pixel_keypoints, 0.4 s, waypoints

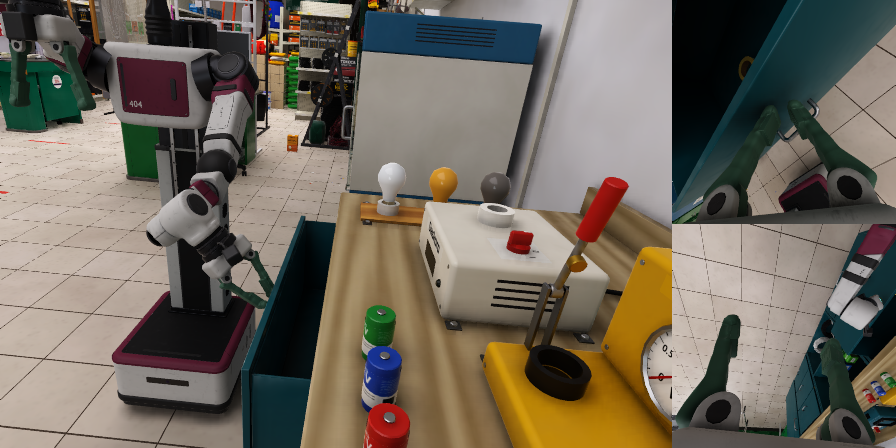R -453 -197 635, -5 94 34, 99 8 -9, 100. L -135 137 751, 60 75 28, -54 64 -55, 12. Camera 594, 7 -92 -39

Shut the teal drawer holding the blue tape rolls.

R203191500185312500254318500 L427548514466625497478602499
